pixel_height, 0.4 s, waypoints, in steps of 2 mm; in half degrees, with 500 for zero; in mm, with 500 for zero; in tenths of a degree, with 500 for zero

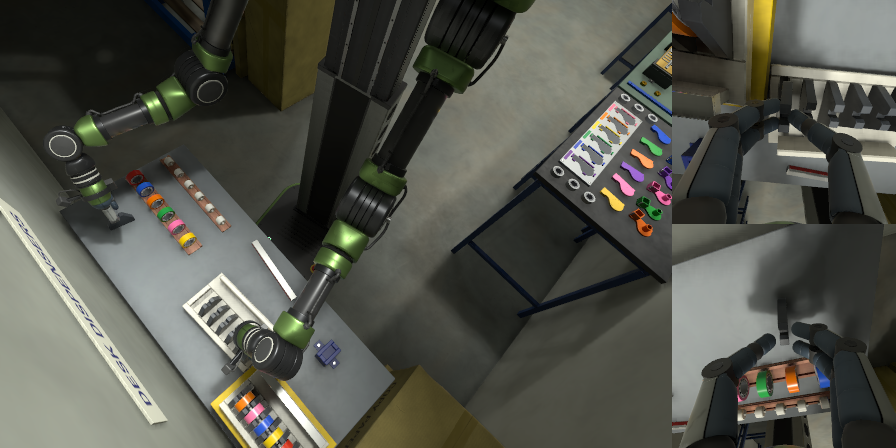R -454 991 474, 0 100 0, -57 0 82, 17, tips 0 -18 145, 12 17 146, -12 17 146. L -42 981 121, -4 100 -3, -74 0 67, 7, tips 0 13 144, 12 -11 146, -12 -11 146. Base. Camera 1916, 15 89 44, 99 -17 0

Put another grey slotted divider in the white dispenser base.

R114214454500501500500t500500500i500500500m500499500 L251350463497500497493t500494498i500506498m500506498 B500500500
